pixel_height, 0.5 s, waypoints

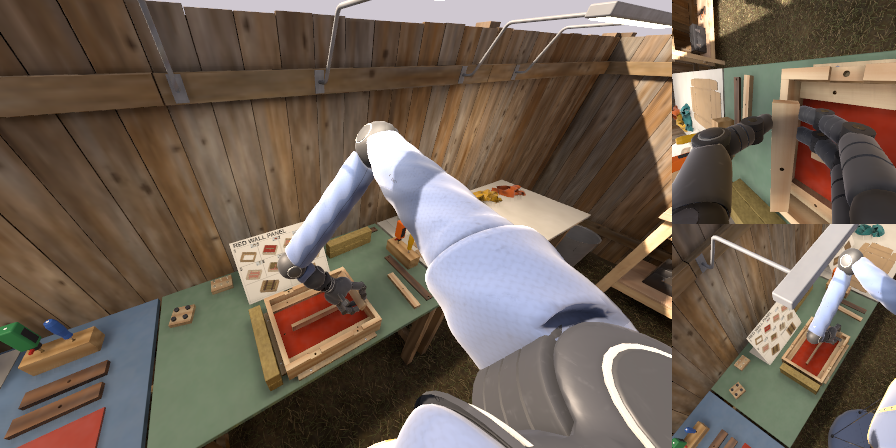R 90 789 535, 63 76 17, -67 64 -38, 28, tips 0 -25 176, 15 26 178, -15 26 178. Base. Camera 931, 0 60 80, 100 0 0

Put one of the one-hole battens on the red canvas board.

R357304115501500501485t500523491i500482494m500483494 B500500500
